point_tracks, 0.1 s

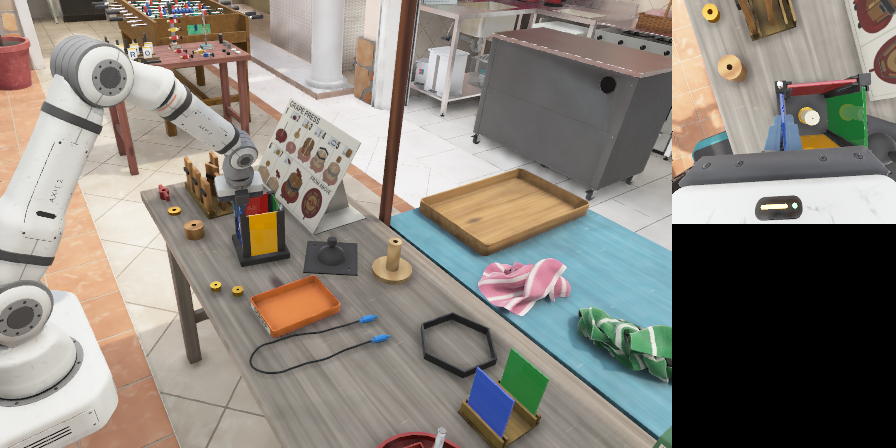R -254 -35 1270, -15 60 79, 94 -16 31, 3. Camera 810, 4 -84 -55
0: (238.1, 179.2, 1.176)
1: (233.8, 210.5, 1.267)
2: (242.7, 209.2, 1.274)

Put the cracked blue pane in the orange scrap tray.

0: (237.9, 174.9, 1.170)
1: (234.2, 206.6, 1.261)
2: (241.8, 205.4, 1.267)
